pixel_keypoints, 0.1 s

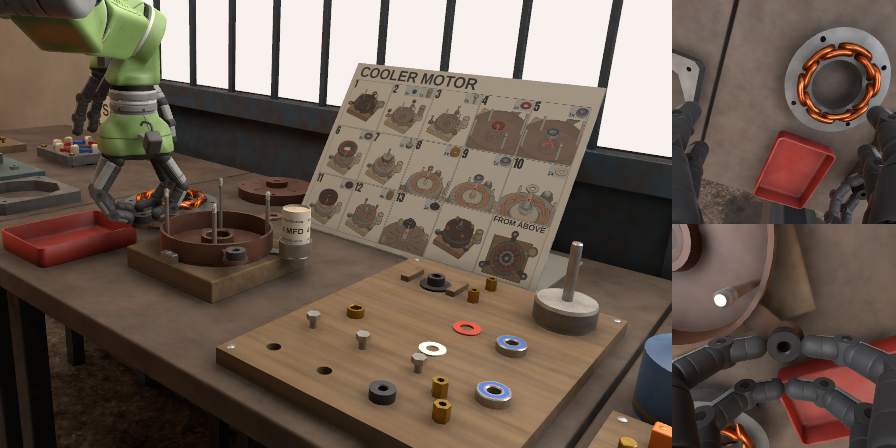R -273 -7 875, -5 95 31, -83 13 -54, 23, tips 18 -19 131, 18 20 131, -18 8 130, -18 -8 130. L -341 -150 1015, -6 95 30, 95 14 -27, 126, tips 18 74 147, 18 -74 147, -18 -74 147, -18 74 147. Base. Camera 307, 6 -95 -30

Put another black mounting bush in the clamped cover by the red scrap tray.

R300363500323487503284495497t500494500i500507500m500510501r500490500 L286245500
